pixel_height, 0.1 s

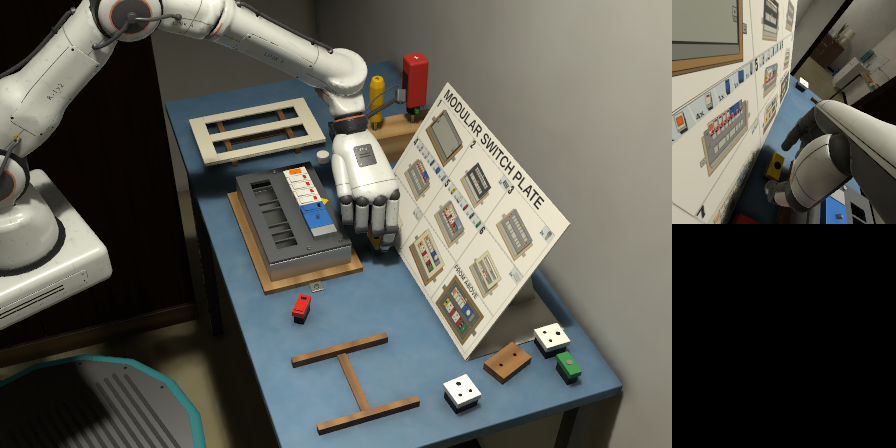R 69 1103 1198, 1 100 -4, 32 -4 -95, 37, tips 21 26 177, 21 107 178, 9 62 105, -14 57 94, -31 55 84. Base. Camera 1155, 0 67 74, 100 1 0

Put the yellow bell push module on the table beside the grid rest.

R376233042500500500493t500505500i500495500m500500500r500500500l500500500
